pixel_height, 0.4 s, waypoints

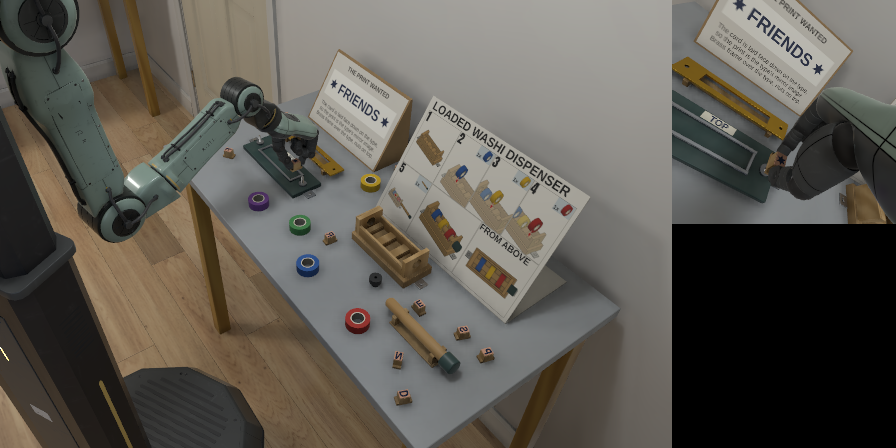R -88 908 1175, 2 100 1, 84 -2 54, 5, tips 20 40 148, 21 74 151, 8 54 76, -13 51 67. Base. Camera 996, 1 69 73, 100 -1 0

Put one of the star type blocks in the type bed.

R291162052501504500495t501510497i502490497m500499501r500499501 B500500500
